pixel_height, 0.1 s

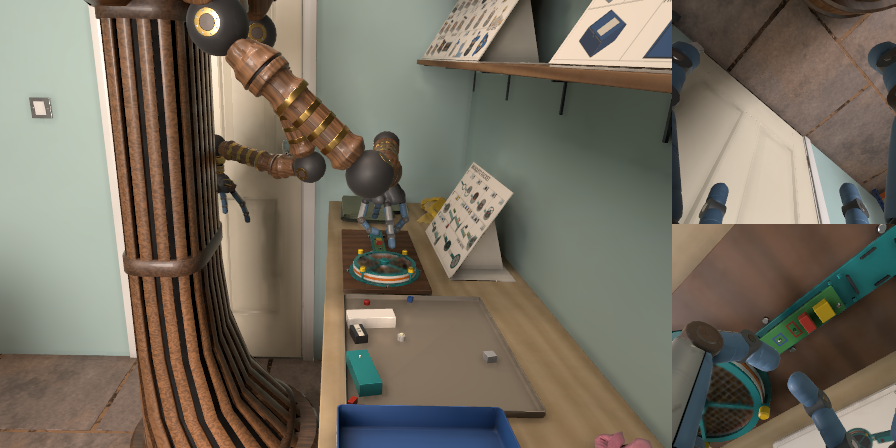R 159 535 1533, 1 100 -1, 99 -1 10, 19, tips 0 -19 163, 146 0 157, 0 19 163, -146 0 157. L -440 611 1898, 0 100 0, -1 0 -100, 195, tips 0 110 179, 110 0 179, 0 -110 179, -110 0 179. Base. Camera 611, 1 31 95, 100 -2 0

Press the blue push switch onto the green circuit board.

R385238077500485501492t500505500i500500500m500495500r500500500 L218217000500500500500 B500500500
